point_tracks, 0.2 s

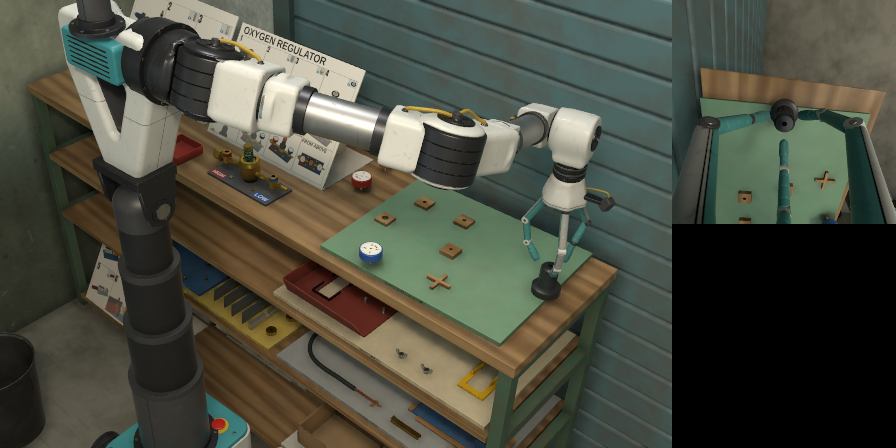R 427 74 1659, 0 81 59, -91 24 -34, 50, tips 0 -31 200, 27 15 200, -27 16 199. Base. Camera 1971, 1 -81 -59
0: (560.3, 210.8, 1.588)
1: (565.0, 256.0, 1.670)
2: (535.9, 264.9, 1.647)
3: (0.000, -0.031, 0.200)
4: (0.027, 0.015, 0.200)
5: (-0.027, 0.016, 0.199)
base: (0.000, 0.000, 0.000)

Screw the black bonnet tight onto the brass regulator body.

0: (558.4, 218.4, 1.599)
1: (563.3, 262.9, 1.681)
2: (534.2, 272.0, 1.657)
4: (0.028, 0.016, 0.200)
